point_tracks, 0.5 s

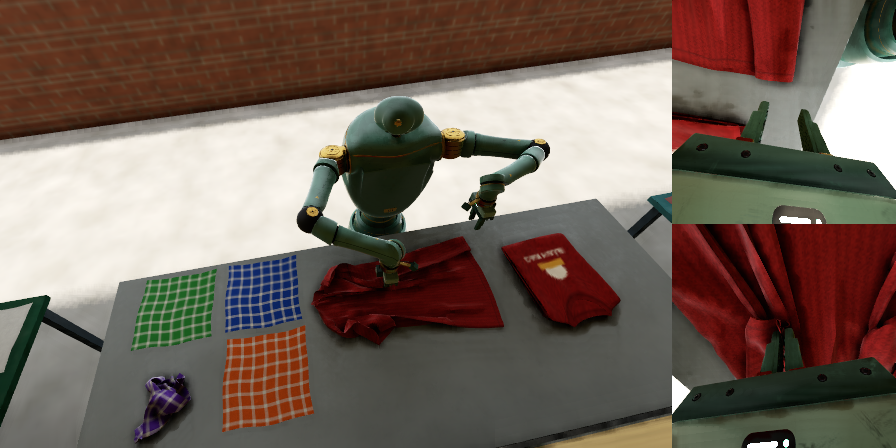R 192 223 1245, 4 62 78, 10 77 -63, 5. L 550 -8 1299, 4 62 78, -18 -77 62, 42. Base. Camera 1955, -4 -62 -78
0: (388.2, 265.2, 1.151)
1: (385.0, 278.9, 1.253)
2: (386.2, 284.7, 1.237)
10: (483.1, 200.6, 1.205)
11: (470.3, 215.2, 1.318)
12: (477.2, 227.1, 1.279)
base: (0.000, 0.000, 0.000)

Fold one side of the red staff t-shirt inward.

0: (387.6, 262.7, 1.143)
1: (384.3, 276.5, 1.245)
2: (385.6, 282.6, 1.229)
10: (483.1, 200.6, 1.205)
11: (470.4, 215.2, 1.318)
12: (477.2, 227.1, 1.280)
